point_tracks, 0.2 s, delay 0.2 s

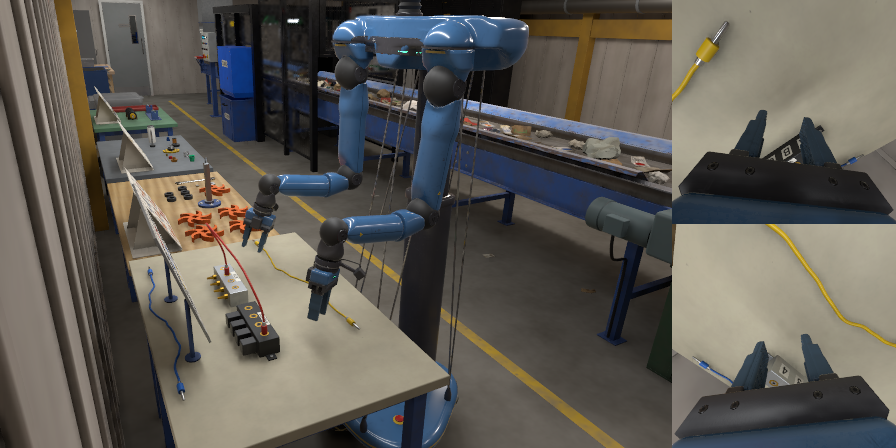R -287 74 1725, -30 91 29, 94 33 -7, 47. L -50 235 1333, -20 96 19, -33 12 -94, 47. Base. Camera 795, 1 -93 -37
0: (260.7, 212.7, 1.690)
1: (242.6, 241.2, 1.727)
2: (260.8, 247.8, 1.723)
10: (325.2, 268.7, 1.310)
11: (311.6, 314.9, 1.301)
12: (320.9, 307.7, 1.365)
base: (0.000, 0.000, 0.000)

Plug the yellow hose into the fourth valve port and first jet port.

0: (260.7, 212.3, 1.712)
1: (242.9, 238.1, 1.765)
2: (263.8, 243.4, 1.775)
10: (326.3, 265.6, 1.342)
11: (318.5, 312.7, 1.323)
12: (332.8, 306.0, 1.388)
